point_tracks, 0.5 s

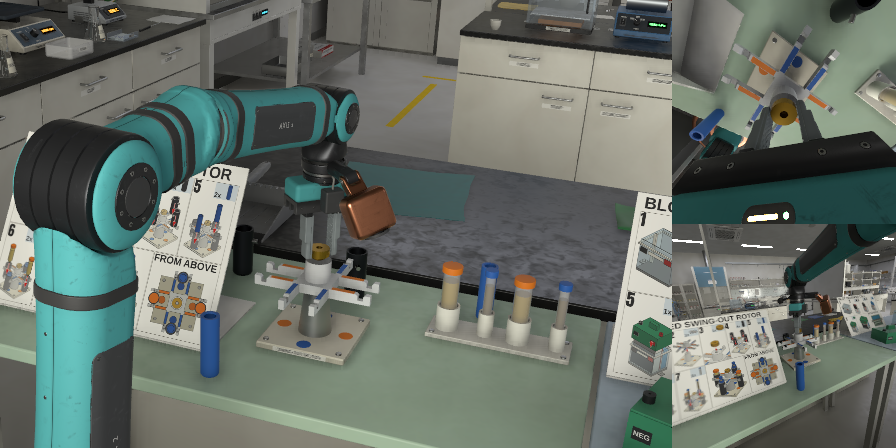R -27 39 1521, -6 92 38, 89 -13 45, 33. Camera 1570, 6 -92 -38
0: (322.0, 176.8, 1.475)
1: (303.3, 249.6, 1.509)
2: (332.9, 244.8, 1.533)

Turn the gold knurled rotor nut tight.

0: (321.9, 177.0, 1.475)
1: (299.4, 249.3, 1.510)
2: (336.5, 245.6, 1.532)
